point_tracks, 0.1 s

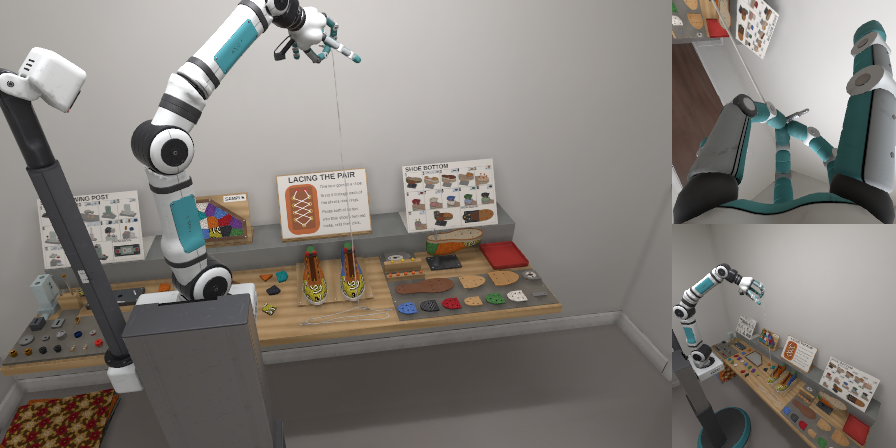R -17 -482 1180, 52 8 85, 25 -97 -7, 0, tips 0 -10 134, 101 -33 138, 7 8 133, -4 2 134, -101 -33 139. Base. Camera 1203, -5 -85 -53
0: (302.7, 24.7, 1.078)
1: (327.7, 49.0, 1.180)
2: (329.5, 41.5, 1.179)
3: (0.000, -0.010, 0.134)
4: (0.101, -0.033, 0.138)
5: (0.007, 0.008, 0.133)
6: (-0.004, 0.002, 0.134)
7: (-0.101, -0.033, 0.139)
base: (0.000, 0.000, 0.000)

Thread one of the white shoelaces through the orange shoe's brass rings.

0: (301.2, 16.6, 1.067)
1: (327.2, 39.8, 1.169)
2: (329.0, 32.3, 1.167)
3: (0.000, -0.006, 0.131)
4: (0.102, -0.033, 0.138)
5: (0.004, 0.006, 0.131)
6: (-0.001, 0.001, 0.132)
7: (-0.102, -0.033, 0.138)
